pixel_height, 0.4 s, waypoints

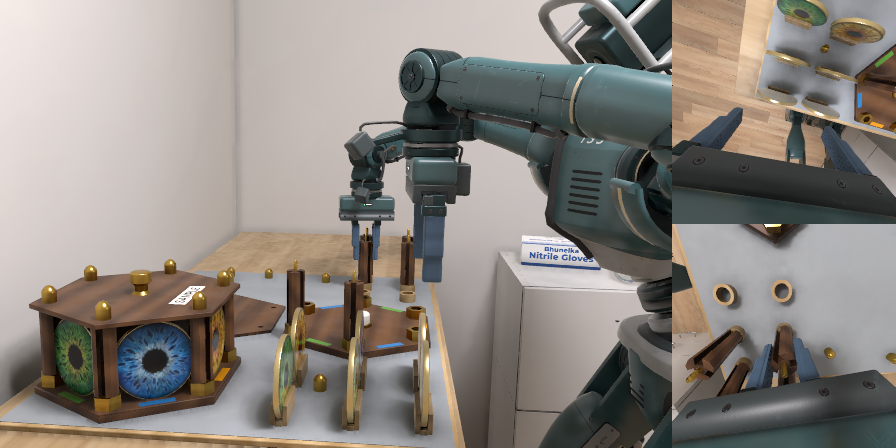R 65 287 1340, 0 100 0, -100 0 -7, 28. L 108 167 754, 0 100 0, 4 0 100, 110. Base. Camera 373, 0 17 99, 100 -1 0

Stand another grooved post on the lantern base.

R365245104500500500472 L425258207 B500500500
